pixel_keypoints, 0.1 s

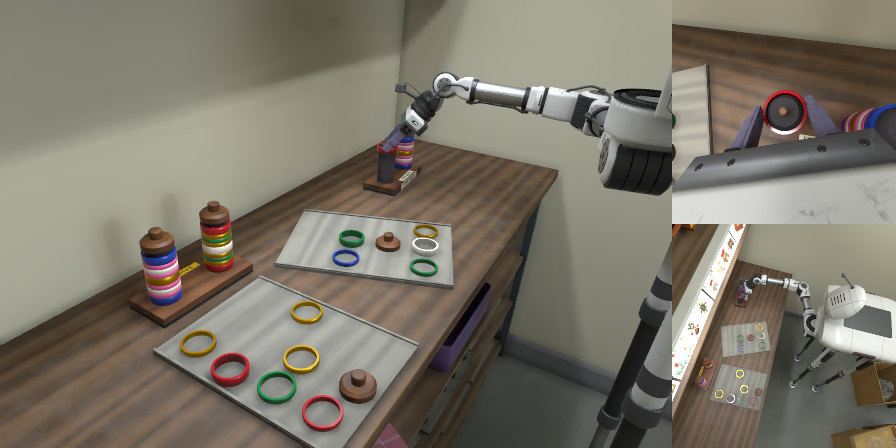R 148 -227 1397, -65 62 44, 15 -46 88, 58. Base. Camera 588, 3 -88 -47

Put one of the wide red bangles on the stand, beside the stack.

R579358516549408518550396512 B500500500
